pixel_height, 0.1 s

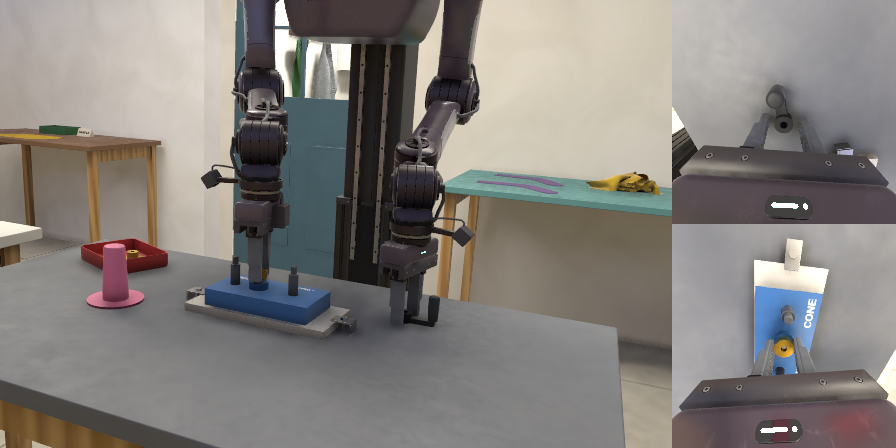R -112 291 959, 0 100 0, 21 0 98, 27. L 130 347 949, 0 100 0, -59 0 -80, 42. Base. Camera 362, 1 21 98, 100 -5 0

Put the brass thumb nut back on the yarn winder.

R258270071500500500515 L404311015 B500500500
